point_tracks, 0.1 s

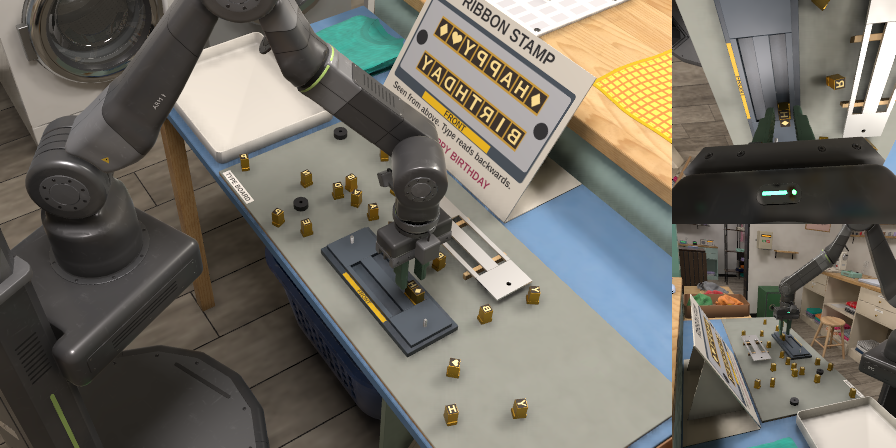R 120 83 1307, 1 69 72, 85 -39 36, 26. Base. Camera 1072, -1 -69 -72
0: (414.1, 222.9, 1.221)
1: (398.1, 280.7, 1.299)
2: (421.4, 268.8, 1.315)
base: (0.000, 0.000, 0.000)

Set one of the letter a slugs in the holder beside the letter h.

0: (408.6, 211.3, 1.231)
1: (393.3, 269.6, 1.309)
2: (415.6, 257.2, 1.327)
